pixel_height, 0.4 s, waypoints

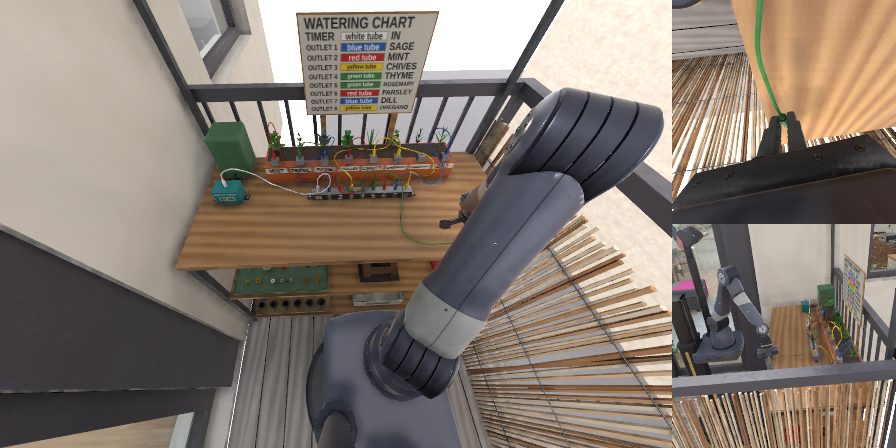R 459 623 399, 45 88 12, -26 -1 97, 12. Base. Camera 697, 0 81 58, 100 0 0

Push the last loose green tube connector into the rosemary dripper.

R475217149498544527488 B500500500
